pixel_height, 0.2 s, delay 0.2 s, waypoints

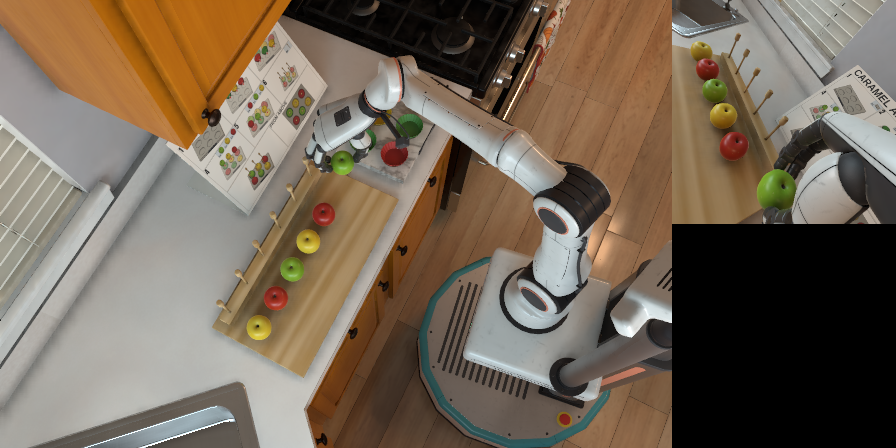R -94 1333 663, -1 100 0, -98 -1 -18, 48, tips 22 32 176, 33 102 178, 9 101 177, -14 60 80, -31 59 73. Base. Camera 1460, -8 93 35, 100 8 0

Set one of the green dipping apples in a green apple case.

R356129120499493499486t501508498i500495499m500497499r499501500l500500500 B500500500
